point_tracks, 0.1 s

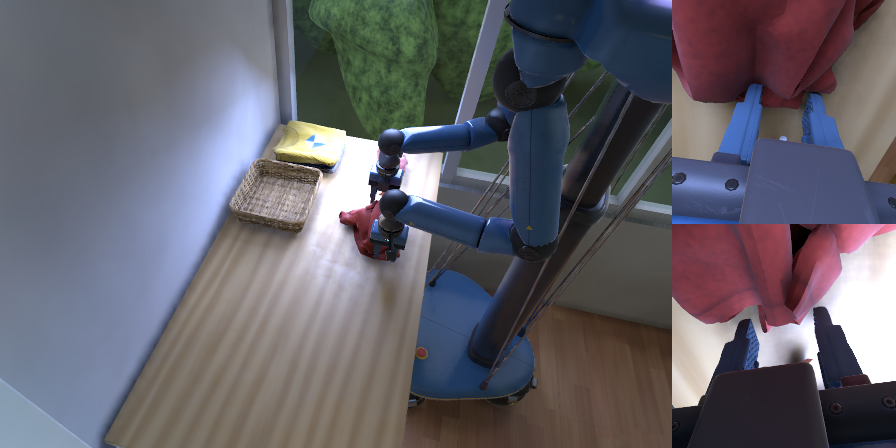R 145 -71 1411, -4 70 72, -96 -23 17, 49. L 140 86 1277, -1 60 80, 97 20 -14, 37. Base. Camera 1036, 3 -66 -75
0: (385.9, 170.5, 1.326)
1: (392.1, 202.8, 1.406)
2: (370.6, 198.0, 1.417)
10: (389.1, 228.6, 1.181)
11: (394.5, 255.5, 1.273)
12: (374.8, 251.3, 1.281)
base: (0.000, 0.000, 0.000)

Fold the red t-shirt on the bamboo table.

0: (385.7, 172.6, 1.332)
1: (391.7, 204.7, 1.412)
2: (370.4, 199.8, 1.423)
10: (388.8, 229.6, 1.186)
11: (394.2, 256.3, 1.278)
12: (374.6, 252.0, 1.286)
